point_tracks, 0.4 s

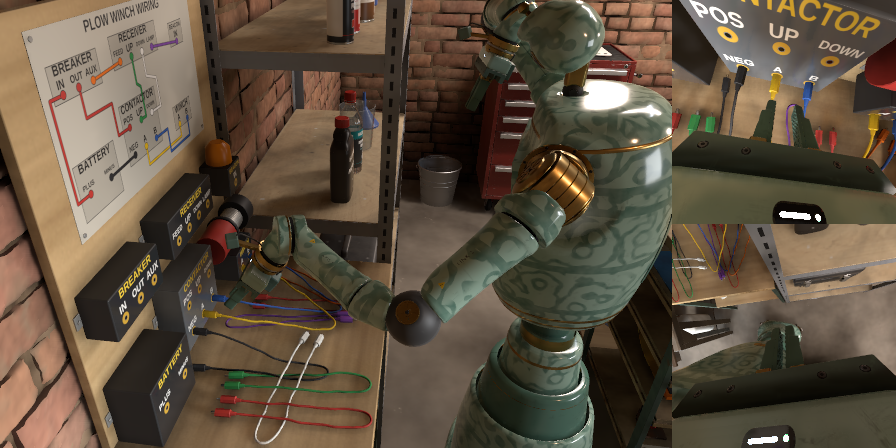R 312 -275 1226, -34 80 49, 6 -50 86, 6. L -215 155 1124, -61 64 46, 14 -49 86, 24. Base. Camera 794, 0 -87 -50
0: (496.7, 52.6, 1.167)
1: (472.1, 104.7, 1.215)
2: (470.3, 101.2, 1.237)
10: (263.9, 262.2, 1.069)
11: (235.7, 290.8, 1.143)
12: (229.3, 303.4, 1.105)
base: (0.000, 0.000, 0.000)

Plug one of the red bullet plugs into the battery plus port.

0: (496.6, 52.7, 1.168)
1: (472.0, 104.8, 1.214)
2: (470.1, 101.1, 1.239)
10: (288.8, 251.5, 1.139)
11: (259.2, 279.2, 1.211)
12: (254.9, 290.9, 1.173)
